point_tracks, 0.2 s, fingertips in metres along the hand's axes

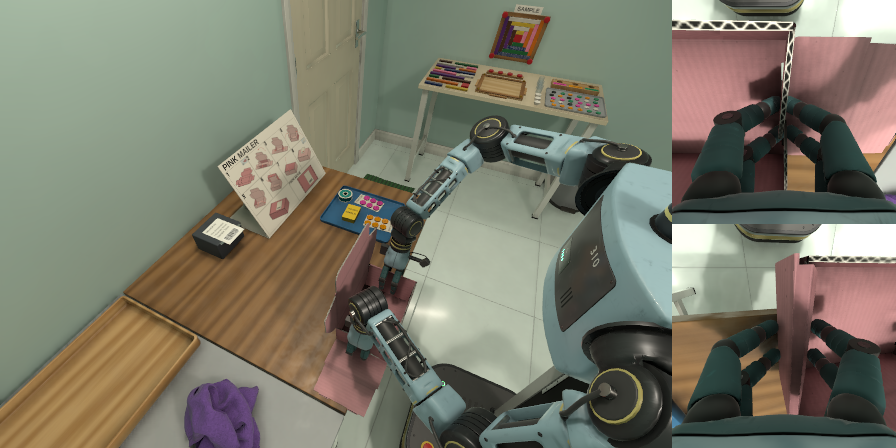R 169 176 1002, -10 82 56, -42 47 -77, 32, tips 18 -13 131, 19 35 132, -19 35 131, -19 -11 132. L 68 329 871, -1 69 73, -44 65 -62, 0, tips 19 4 130, 19 -8 130, -19 -4 130, -19 8 130. Base. Camera 1636, 0 -69 -72
0: (398.0, 249.8, 0.935)
1: (392.2, 274.9, 1.022)
2: (387.3, 285.2, 0.982)
3 thumb: (0.018, -0.013, 0.131)
4 index: (0.019, 0.035, 0.132)
5 middle: (-0.019, 0.035, 0.131)
6 ring: (-0.019, -0.011, 0.132)
10: (363.6, 325.3, 0.784)
11: (359.1, 349.2, 0.865)
12: (362.0, 342.6, 0.878)
13 thumb: (0.019, 0.004, 0.130)
14 index: (0.019, -0.008, 0.130)
15 middle: (-0.019, -0.004, 0.130)
16 ring: (-0.019, 0.008, 0.130)
base: (0.000, 0.000, 0.000)

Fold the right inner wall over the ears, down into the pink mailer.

0: (399.2, 247.0, 0.948)
1: (390.8, 277.9, 1.012)
2: (389.0, 281.3, 0.995)
3 thumb: (0.018, 0.003, 0.124)
4 index: (0.019, 0.009, 0.125)
5 middle: (-0.019, 0.009, 0.125)
6 ring: (-0.019, 0.011, 0.120)
10: (363.7, 326.0, 0.787)
11: (359.2, 349.8, 0.867)
12: (362.1, 343.2, 0.880)
13 thumb: (0.019, -0.019, 0.115)
14 index: (0.018, 0.028, 0.101)
15 middle: (-0.019, 0.032, 0.101)
16 ring: (-0.020, -0.028, 0.102)
